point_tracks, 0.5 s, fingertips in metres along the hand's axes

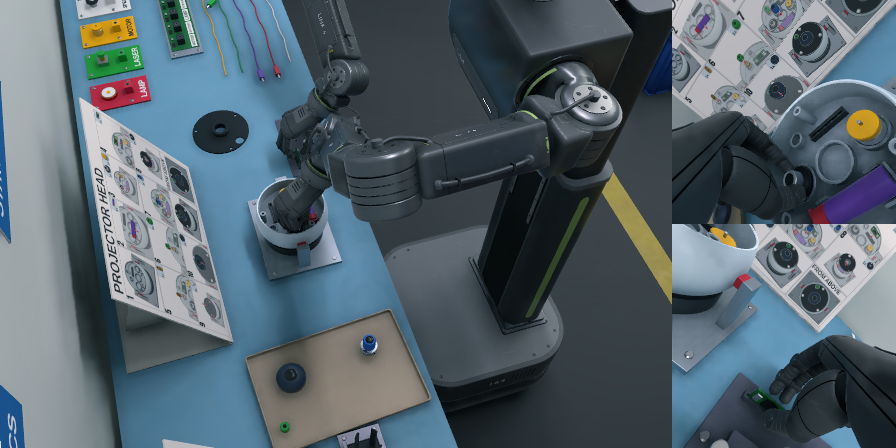R -80 -150 1502, -7 57 82, -96 20 -22, 12, tips 13 27 104, 20 51 105, 6 52 105, -9 34 55, -18 33 50. L -75 1 1340, 7 68 73, 91 -35 23, 5, tips 14 -27 104, 14 -52 105, 6 -38 52, -8 -35 47, -18 -35 43. Base. Camera 1202, 0 -55 -83
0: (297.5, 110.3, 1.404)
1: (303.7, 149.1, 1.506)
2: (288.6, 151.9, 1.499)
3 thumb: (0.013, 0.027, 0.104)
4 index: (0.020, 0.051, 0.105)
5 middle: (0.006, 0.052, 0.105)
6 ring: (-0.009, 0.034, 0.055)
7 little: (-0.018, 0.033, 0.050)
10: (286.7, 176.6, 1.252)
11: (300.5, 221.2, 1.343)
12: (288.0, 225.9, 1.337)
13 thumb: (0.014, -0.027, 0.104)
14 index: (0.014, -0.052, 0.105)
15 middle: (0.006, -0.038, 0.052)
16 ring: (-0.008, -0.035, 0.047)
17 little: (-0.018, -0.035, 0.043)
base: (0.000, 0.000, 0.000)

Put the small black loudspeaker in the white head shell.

0: (298.0, 110.9, 1.405)
1: (304.0, 149.8, 1.507)
2: (289.1, 152.5, 1.500)
3 thumb: (0.012, 0.026, 0.104)
4 index: (0.020, 0.051, 0.106)
10: (286.9, 177.4, 1.254)
11: (299.4, 222.4, 1.345)
12: (289.4, 226.1, 1.340)
13 thumb: (0.015, -0.037, 0.101)
14 index: (0.015, -0.043, 0.102)
16 ring: (-0.008, -0.035, 0.048)
